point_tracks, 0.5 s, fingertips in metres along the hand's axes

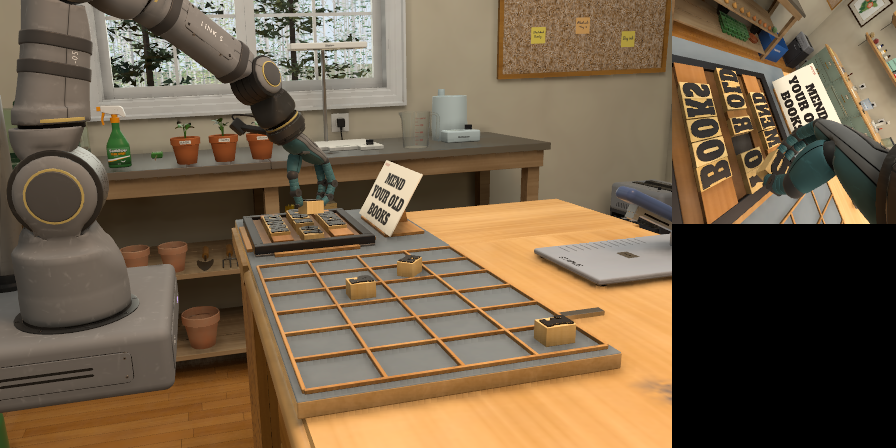R -44 -41 1038, 2 100 8, 78 -7 62, 29, tips 13 18 104, 18 60 105, 4 60 105. Base. Camera 297, -4 -97 -23
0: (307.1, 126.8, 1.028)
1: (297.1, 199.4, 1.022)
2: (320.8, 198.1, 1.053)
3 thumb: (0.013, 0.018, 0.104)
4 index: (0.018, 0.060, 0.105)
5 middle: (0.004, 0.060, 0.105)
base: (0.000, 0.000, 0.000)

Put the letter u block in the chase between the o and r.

0: (308.0, 134.7, 1.081)
1: (295.0, 202.6, 1.082)
2: (314.5, 203.5, 1.090)
3 thumb: (0.014, 0.031, 0.102)
4 index: (0.017, 0.052, 0.103)
5 middle: (0.004, 0.056, 0.104)
